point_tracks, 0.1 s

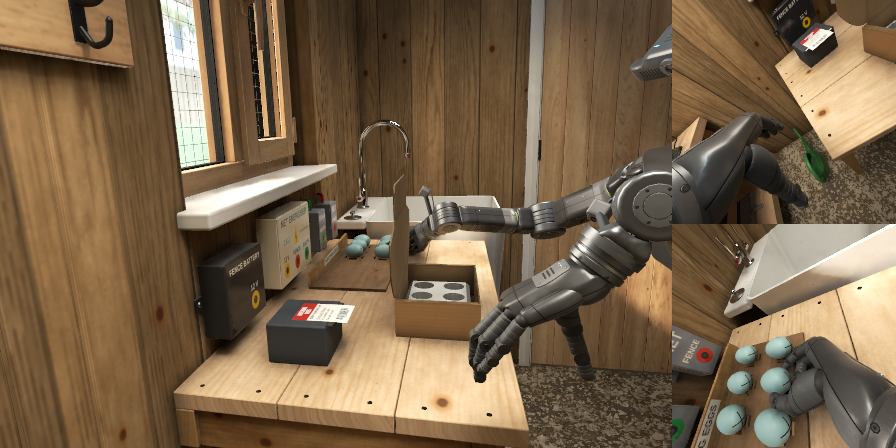R 172 67 1433, -86 44 25, 34 13 93, 23, tips 15 20 125, 15 73 126, 6 43 74, -10 40 66, -21 39 60. L 231 168 543, 5 98 21, 97 0 -24, 96, tips 15 12 123, 21 -106 124, 4 -106 125, -13 -107 122, -28 -104 102. Base. Camera 1209, -5 -98 -21
0: (425.2, 227.7, 1.403)
1: (388.5, 243.8, 1.413)
2: (391.6, 244.9, 1.454)
3: (0.015, 0.020, 0.125)
4: (0.015, 0.073, 0.126)
5: (0.006, 0.043, 0.074)
6: (-0.010, 0.040, 0.066)
7: (-0.021, 0.039, 0.060)
10: (534.8, 268.6, 0.517)
11: (585.1, 369.3, 0.528)
12: (479.6, 362.0, 0.557)
13: (0.015, 0.012, 0.123)
14: (0.021, -0.106, 0.124)
15: (0.004, -0.106, 0.125)
16: (-0.013, -0.107, 0.122)
17: (-0.028, -0.104, 0.102)
base: (0.000, 0.000, 0.000)

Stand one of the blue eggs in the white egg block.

0: (426.0, 226.9, 1.402)
1: (389.8, 243.2, 1.419)
2: (391.7, 244.0, 1.445)
3: (0.015, 0.027, 0.123)
4: (0.016, 0.067, 0.124)
5: (0.006, 0.043, 0.071)
6: (-0.010, 0.040, 0.064)
7: (-0.020, 0.039, 0.057)
10: (534.7, 268.5, 0.517)
11: (585.0, 369.2, 0.529)
12: (479.5, 361.9, 0.557)
